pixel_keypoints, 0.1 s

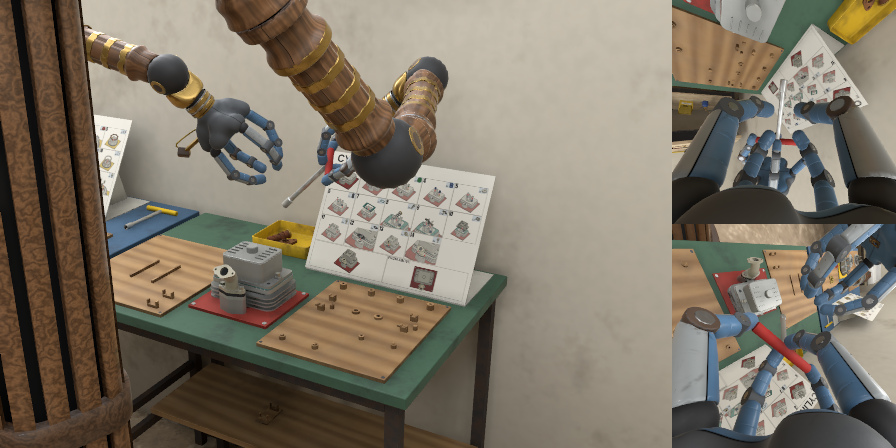R -12 -131 1691, -69 56 46, 5 -59 80, 103, tips 0 -61 178, 14 0 178, 0 62 178, -13 0 178. L -148 -128 1706, 67 61 42, -56 3 83, 46, tips 0 33 179, 33 0 179, 0 -33 179, -33 0 179. Base. Camera 807, 0 -93 -36

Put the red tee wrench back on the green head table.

R532356499491428503494388496t501530491i467500476m499458486r531500477 L397356498433410499446406493t500500500i500500500m500500500r500500500 B500500500
